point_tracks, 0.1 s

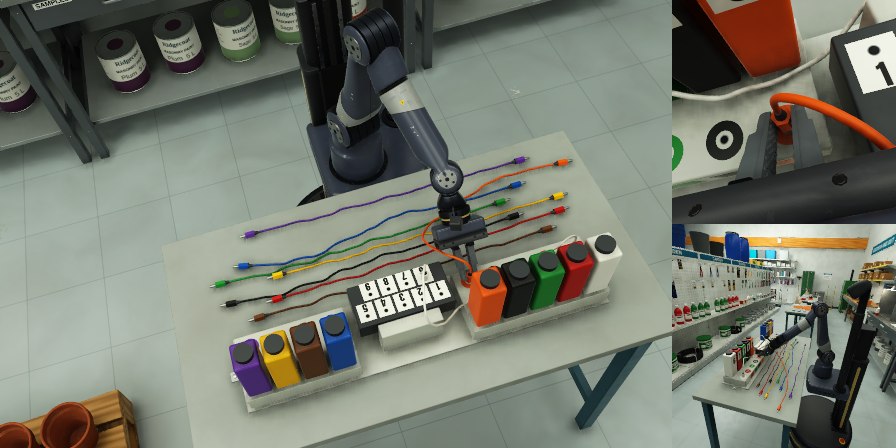R 296 110 1528, 25 95 18, -96 27 -9, 15. Base. Camera 1443, -10 -54 -83
0: (455.8, 220.9, 1.506)
1: (475.0, 269.8, 1.529)
2: (460.3, 274.2, 1.526)
base: (0.000, 0.000, 0.000)

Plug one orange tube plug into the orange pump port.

0: (454.9, 225.5, 1.524)
1: (470.4, 274.4, 1.549)
2: (462.1, 276.9, 1.547)
